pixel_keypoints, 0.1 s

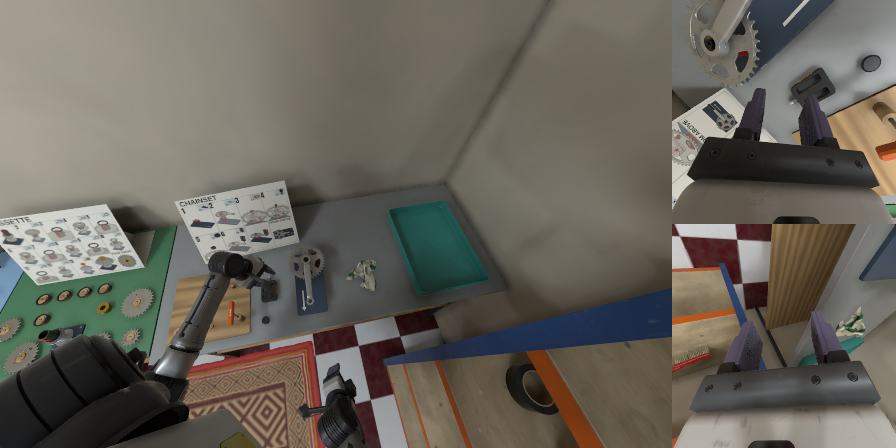R 12 484 711, 4 8 100, -50 -86 9, 60. L -249 186 808, 40 40 83, -59 80 -10, 42. Base. Head 35 57. Camera 949, 0 -54 -84

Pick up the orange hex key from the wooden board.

R501771500 L395581462411599477425581476 B500500500 E501500
